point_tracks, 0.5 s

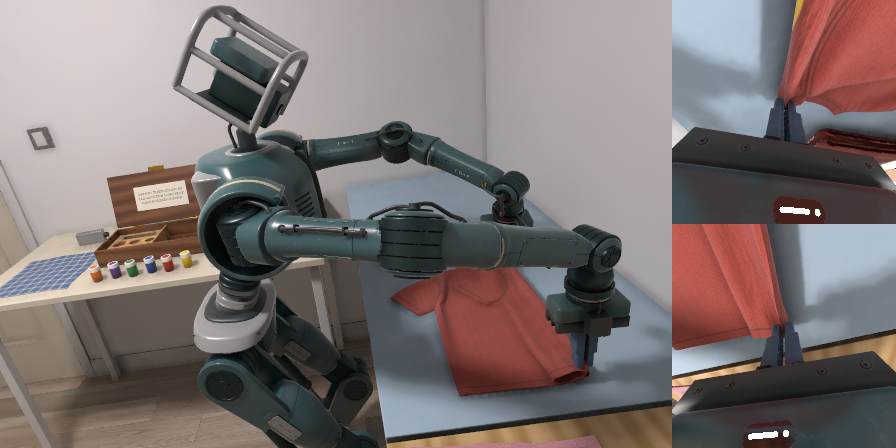R 417 226 761, 15 91 39, 99 -13 -7, 5. L 416 73 1131, 15 73 67, -99 13 7, 4. Base. Camera 1408, -15 -91 -39
0: (586.7, 296.8, 0.714)
1: (574.0, 357.6, 0.762)
2: (589.2, 356.0, 0.760)
10: (505.7, 216.8, 1.050)
11: (495.8, 252.5, 1.132)
12: (505.3, 251.3, 1.130)
base: (0.000, 0.000, 0.000)

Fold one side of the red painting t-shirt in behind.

0: (597.6, 304.2, 0.720)
1: (584.4, 364.3, 0.767)
2: (600.7, 362.5, 0.765)
10: (513.9, 222.6, 1.056)
11: (503.8, 257.7, 1.137)
12: (512.9, 256.5, 1.136)
